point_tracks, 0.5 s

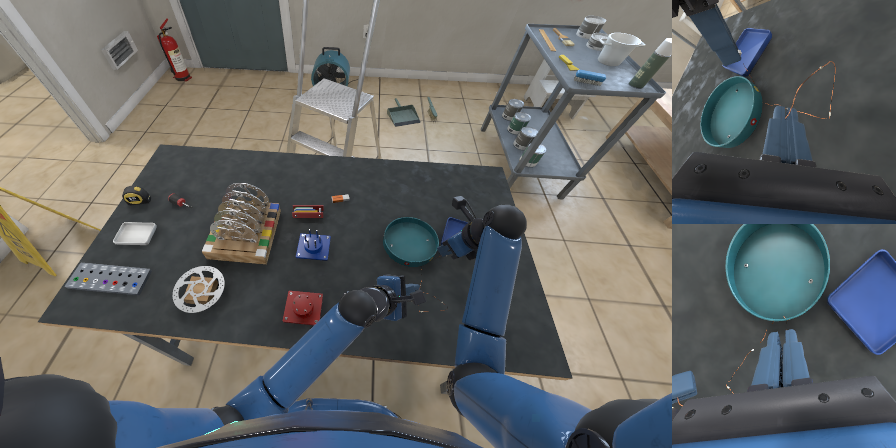R 296 69 807, -19 31 93, 84 -44 32, 7. L 196 167 761, 69 -2 73, 4 100 -2, 2. Base. Camera 1611, 0 -59 -81
0: (471.8, 236.3, 0.695)
1: (440.8, 250.7, 0.802)
2: (448.0, 246.1, 0.811)
10: (385.2, 297.8, 0.673)
11: (411.8, 292.7, 0.760)
12: (411.5, 284.2, 0.761)
base: (0.000, 0.000, 0.000)

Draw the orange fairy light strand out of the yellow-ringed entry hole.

0: (473.3, 233.3, 0.686)
1: (443.1, 248.1, 0.794)
2: (448.4, 244.6, 0.801)
10: (385.2, 298.3, 0.672)
11: (411.9, 292.7, 0.759)
12: (411.5, 284.8, 0.760)
